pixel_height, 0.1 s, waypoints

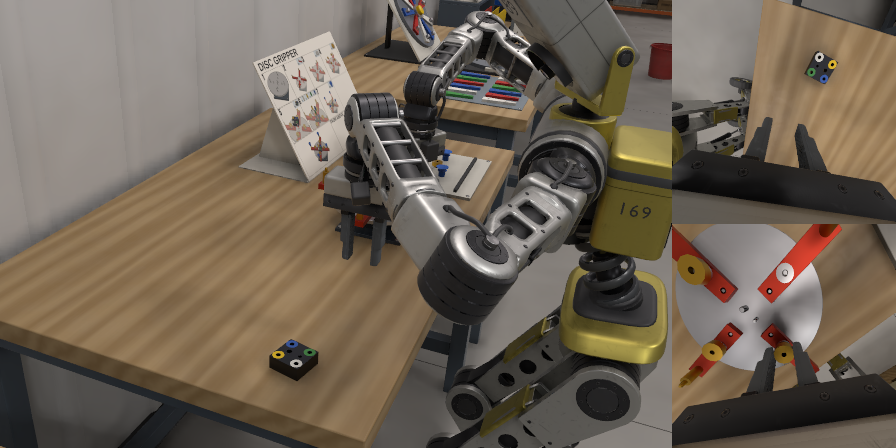R 182 568 1282, 0 100 0, 80 0 60, 25. L 62 498 889, 0 100 0, -93 0 37, 33. Base. Camera 662, 2 45 89, 100 -5 0

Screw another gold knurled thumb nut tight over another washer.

R411189094500581500475 L361252164501501500500 B500500500
